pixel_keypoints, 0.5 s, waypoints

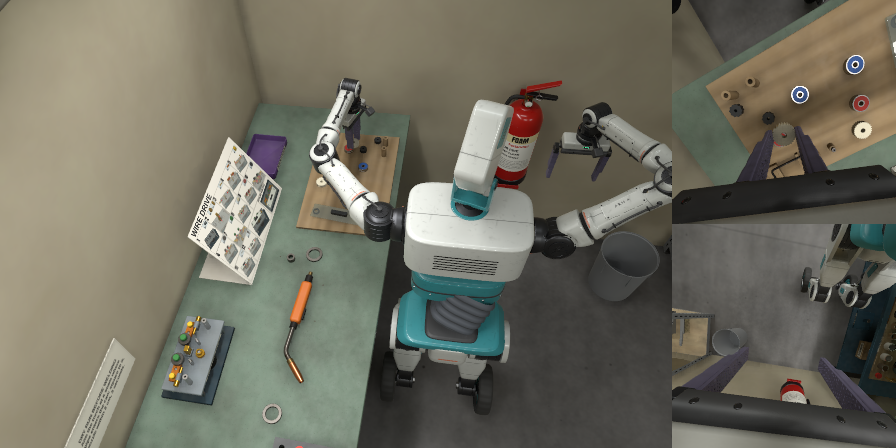R 754 -158 1737, 7 57 82, -98 -9 15, 128. L 67 -317 2063, 7 57 82, -51 72 -47, 40. Base. Camera 1600, -7 -57 -82

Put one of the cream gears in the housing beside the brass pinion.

R744386500757427500709422500 L514340499513381500519369498 B501500623
